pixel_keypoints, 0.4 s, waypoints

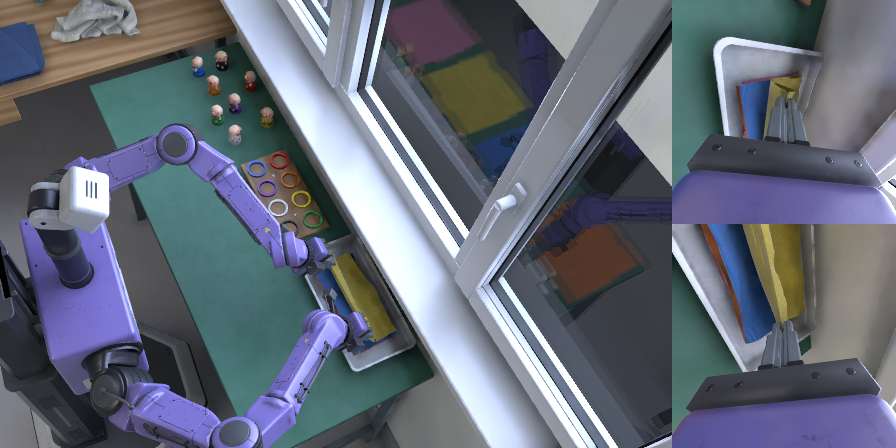R 73 265 1710, 48 17 86, 76 -57 -31, 2. L -18 96 1795, 48 17 86, 76 -57 -31, 2. Base. Camera 2410, 11 -49 -86

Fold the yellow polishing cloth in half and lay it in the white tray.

R504662504517674505522669508 L466549504486563508482567505 B500500500
